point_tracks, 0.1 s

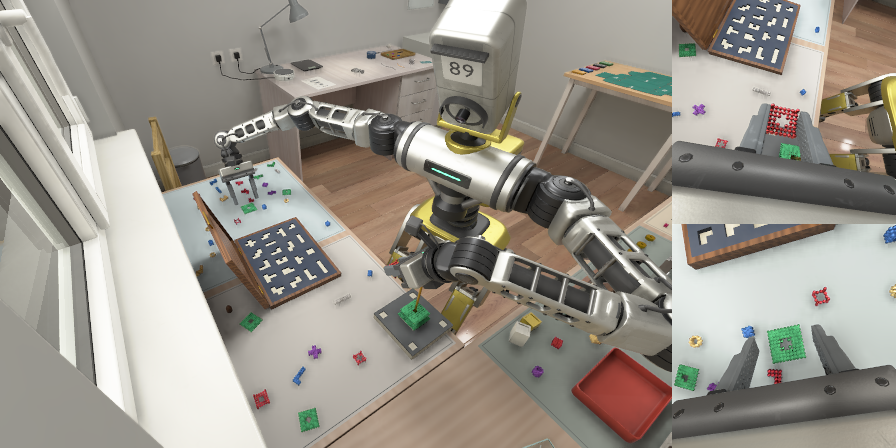R -318 -90 1182, 27 94 22, -86 34 -38, 63. L 130 90 713, -41 15 90, 82 -38 44, 32. Base. Camera 759, 0 -75 -66
0: (233.5, 164.2, 1.156)
1: (256.2, 193.8, 1.198)
2: (233.5, 201.1, 1.166)
10: (434.0, 262.4, 0.605)
11: (405.0, 259.9, 0.725)
12: (386.8, 270.5, 0.702)
base: (0.000, 0.000, 0.000)

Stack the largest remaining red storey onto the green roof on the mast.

10: (457.8, 263.4, 0.605)
11: (423.7, 261.1, 0.723)
12: (408.8, 270.2, 0.704)
